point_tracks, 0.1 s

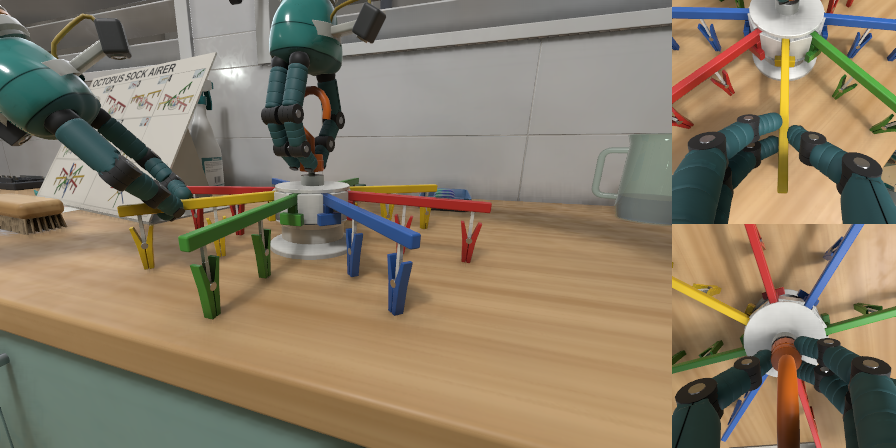R -28 -76 340, 0 97 25, -54 21 -81, 14, tips 0 -16 145, 12 16 146, -12 14 146. L -158 -23 288, 60 66 45, 41 23 -88, 3, tips 0 10 145, 12 -10 146, -12 -9 147. Base. Head 0 14. Camera 1003, 0 -97 -25
0: (307.7, 33.4, 0.310)
1: (319.0, 154.2, 0.354)
2: (300.1, 155.0, 0.326)
3: (0.000, -0.016, 0.145)
4: (0.012, 0.016, 0.146)
5: (-0.012, 0.014, 0.146)
10: (34.4, 89.4, 0.234)
11: (166.0, 201.0, 0.278)
12: (167.9, 197.2, 0.298)
13: (0.000, 0.010, 0.145)
14: (0.012, -0.010, 0.146)
15: (-0.012, -0.009, 0.147)
base: (0.000, 0.000, 0.000)
head: (-0.001, 0.250)

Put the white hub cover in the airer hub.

0: (308.6, 36.7, 0.311)
1: (318.5, 157.1, 0.346)
2: (303.0, 157.6, 0.335)
3: (0.000, 0.010, 0.131)
4: (0.012, -0.006, 0.136)
5: (-0.012, -0.004, 0.138)
10: (34.5, 89.7, 0.234)
11: (166.2, 201.0, 0.279)
12: (167.9, 197.7, 0.296)
13: (0.000, 0.000, 0.141)
14: (0.012, -0.002, 0.143)
15: (-0.012, 0.000, 0.143)
